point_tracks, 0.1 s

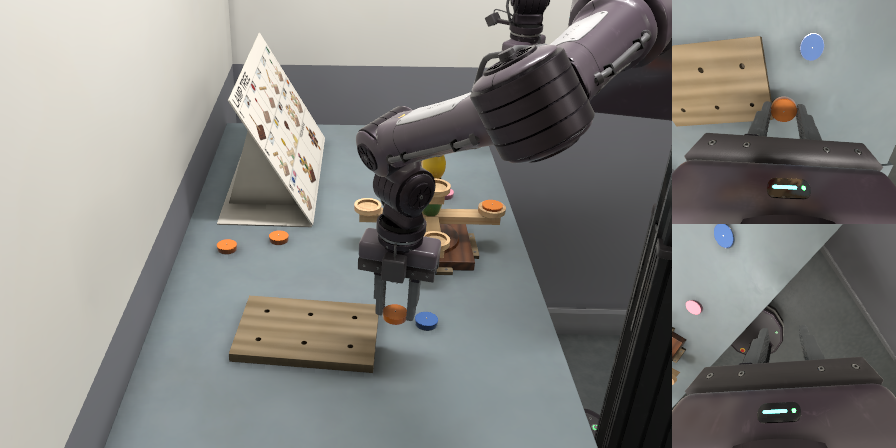R 403 -294 1653, -1 86 51, 66 -38 65, 43. L 90 126 1118, -1 86 51, 96 16 -24, 36. Base. Camera 764, 1 -86 -51
0: (523.7, 37.6, 1.591)
1: (509.2, 94.7, 1.632)
2: (523.4, 87.1, 1.673)
10: (399.3, 239.5, 1.056)
11: (413.0, 310.6, 1.111)
12: (376.6, 303.7, 1.124)
base: (0.000, 0.000, 0.000)

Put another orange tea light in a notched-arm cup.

0: (523.8, 37.5, 1.591)
1: (509.3, 94.6, 1.632)
2: (523.5, 87.1, 1.673)
10: (410.9, 210.7, 1.092)
11: (422.7, 281.2, 1.145)
12: (390.4, 274.8, 1.160)
